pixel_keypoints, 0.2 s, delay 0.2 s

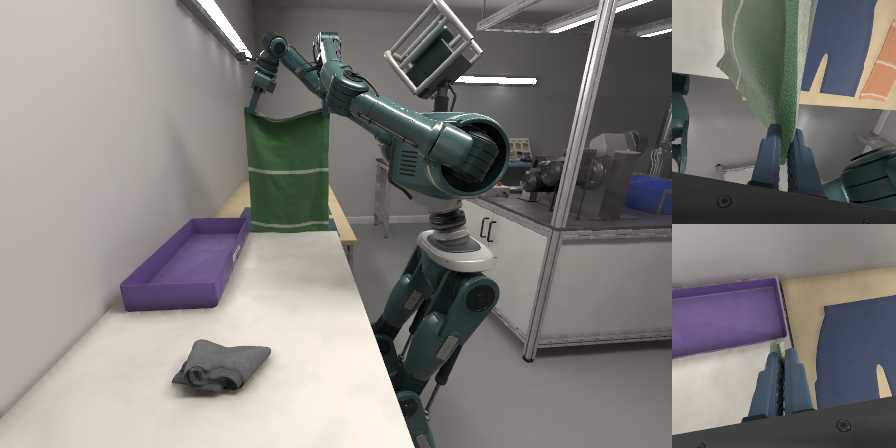R -278 -377 1075, -45 79 42, -12 -52 84, 4. L -37 -378 1098, -7 69 72, -10 -72 69, 9. Base. Camera 1276, 1 -95 -30

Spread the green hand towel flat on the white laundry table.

R428275500415328504415327496 L490277500488329497488333503 B500500500
